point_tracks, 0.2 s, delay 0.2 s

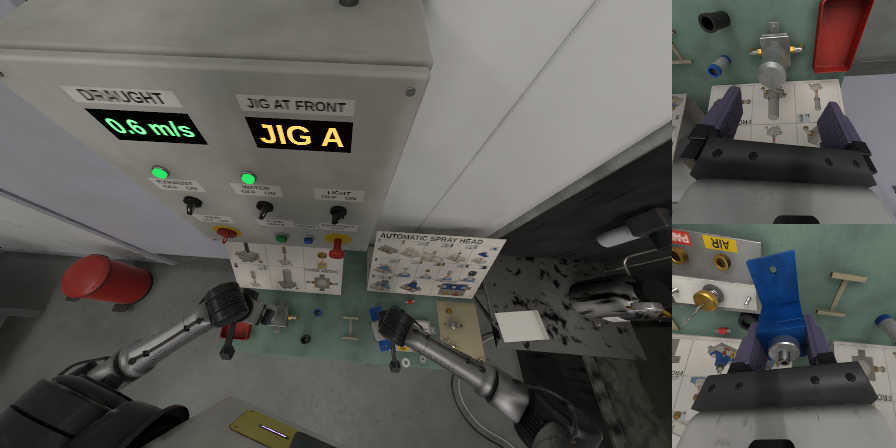R 158 347 749, 0 43 90, -97 21 -11, 46. L -239 252 649, 0 44 90, -95 -28 14, 94. Base. Camera 939, 0 -44 -90
0: (390.4, 326.2, 0.640)
1: (391.6, 324.3, 0.752)
2: (372.8, 329.4, 0.745)
10: (235.7, 305.6, 0.541)
11: (235.0, 303.4, 0.657)
12: (270.3, 316.7, 0.641)
base: (0.000, 0.000, 0.000)

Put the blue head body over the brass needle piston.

0: (424.2, 325.5, 0.586)
1: (413.4, 318.1, 0.704)
2: (406.8, 334.8, 0.683)
10: (236.0, 305.6, 0.541)
11: (235.2, 303.4, 0.657)
12: (270.5, 316.7, 0.641)
